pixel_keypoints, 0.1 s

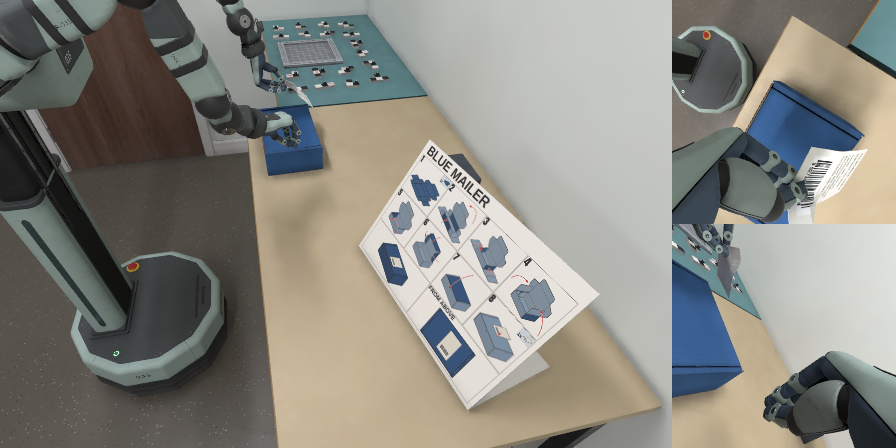R -119 -204 999, 29 51 81, 69 -70 20, 0, tips 12 35 105, 18 42 106, 4 41 105, -11 42 102. L -155 -403 1174, 84 37 40, 54 -69 -49, 0, tips 14 -30 104, 18 -38 104, 4 -36 103, -11 -38 102. Base. Camera 1511, 1 -70 -71

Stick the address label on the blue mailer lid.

R443318520457376519461368521t500503499i499496499m500500499r500501500 L405269484446300480443308480t499478490i497512493m501510493r500500500 B500500500
